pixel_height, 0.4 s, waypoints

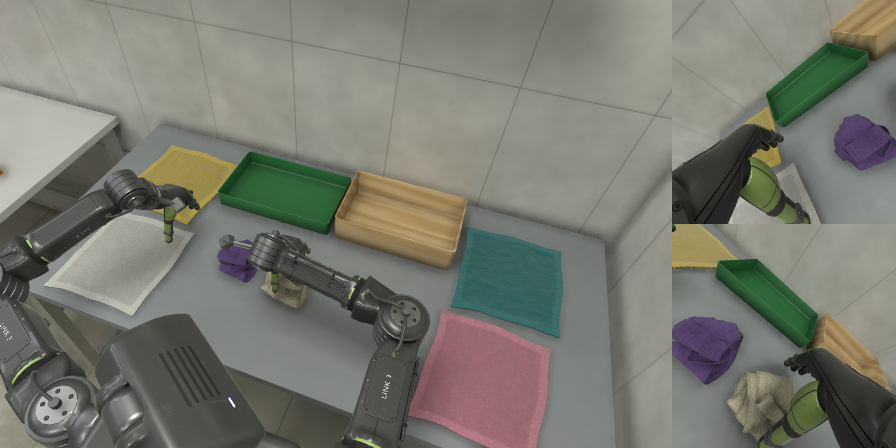R -101 896 656, -1 100 0, 29 1 96, 96, tips 15 -12 123, 21 106 124, 4 106 125, -12 106 121, -28 104 102. L -357 834 750, 0 100 -1, -32 -1 -95, 96, tips 15 12 123, 21 -106 124, 4 -106 126, -13 -107 121, -28 -104 102. Base. Camera 972, 2 74 67, 100 -3 0

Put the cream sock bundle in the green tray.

R283280019502500500499t500501501i500500500m500500500r500500500l500500500 L181221138t501500500i500500500m500500500r500500500l501500499 B500500500
